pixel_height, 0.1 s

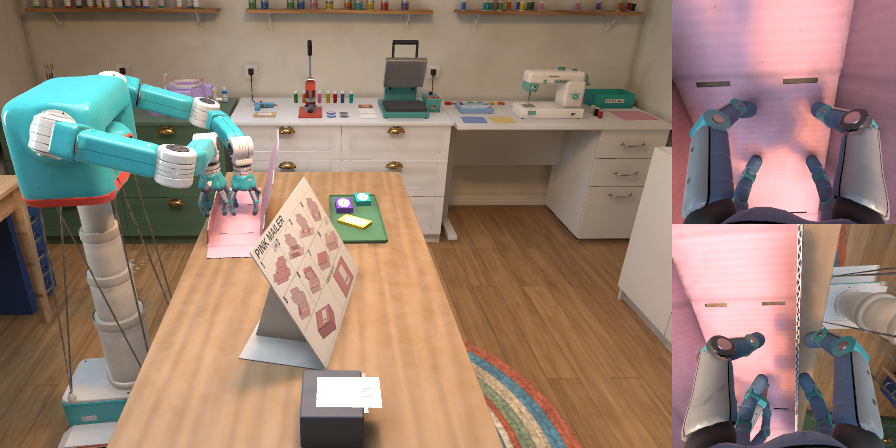R -369 709 1581, 6 100 2, -75 3 66, 56, tips 0 -36 123, 36 0 123, 0 33 122, -36 0 123. L -301 758 1700, 0 100 0, 67 0 75, 79, tips 0 46 123, 46 0 123, 0 -47 123, -47 0 123. Base. Camera 773, 0 43 90, 100 -1 0

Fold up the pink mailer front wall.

R211209061500500498501t500500500i500500500m500501500r499500500 L244210003500501499501t500501501i492500501m500500501r502500500 B500500500
